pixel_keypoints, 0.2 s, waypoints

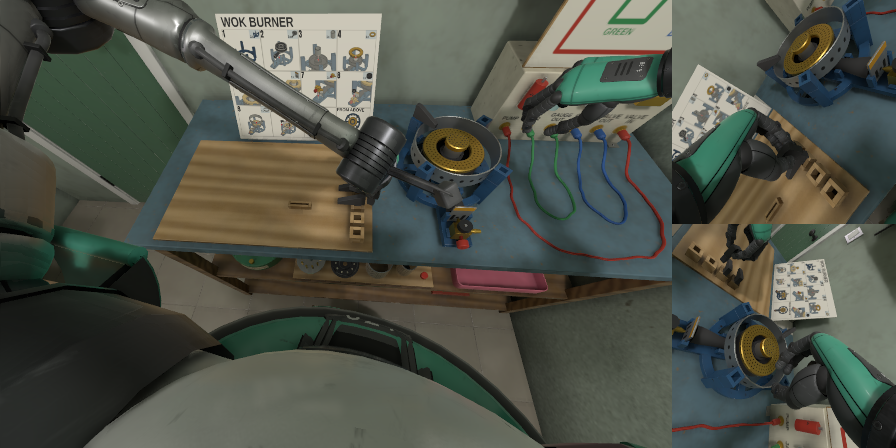R 379 -180 413, 13 15 98, -89 -43 18, 19, tips 15 30 124, 24 64 125, 6 64 125, -10 40 66, -21 39 60. L 75 -73 463, -10 40 91, -43 81 -40, 7, tips 14 -36 124, 24 -57 126, 6 -58 125, -10 -41 57, -21 -40 52. Base. Head 14 57. Camera 513, -2 -47 -88

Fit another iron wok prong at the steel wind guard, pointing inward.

R772277502715360501690348503t500500500i500500500m500500500r500499499l500500500 L567365468543436482549428474t503482494i498510496m500508496r499499499l500499499 B500501500
